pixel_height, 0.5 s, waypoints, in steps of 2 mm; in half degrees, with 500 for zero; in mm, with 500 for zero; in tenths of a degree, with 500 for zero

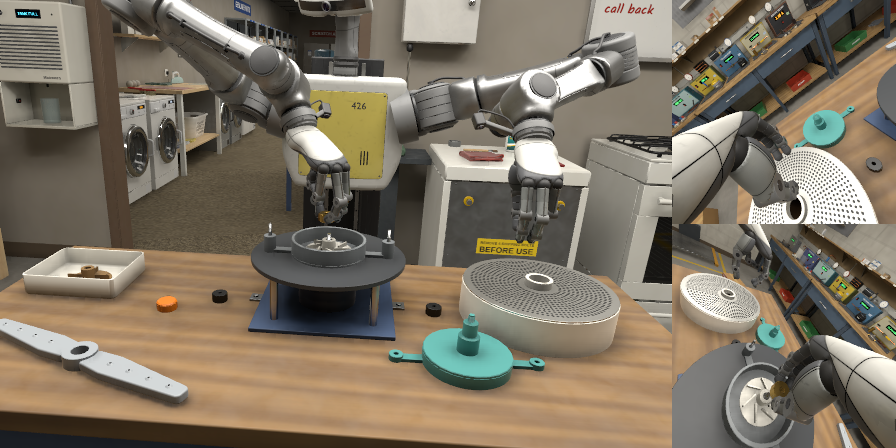R -8 250 833, -1 100 0, 62 0 -78, 18, tips 16 33 134, 26 68 135, 7 68 135, -11 47 60. L 316 252 784, 0 100 0, 6 0 100, 39, tips 14 -23 134, 26 -78 135, 7 -78 135, -11 -43 71. Base. Camera 1245, 1 31 95, 100 -4 0

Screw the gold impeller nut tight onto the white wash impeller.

R329219491500496500485t502528490i497485495m499487494r500499500 L520227497500500500501t500500500i500500500m500500500r500500500 B500500500
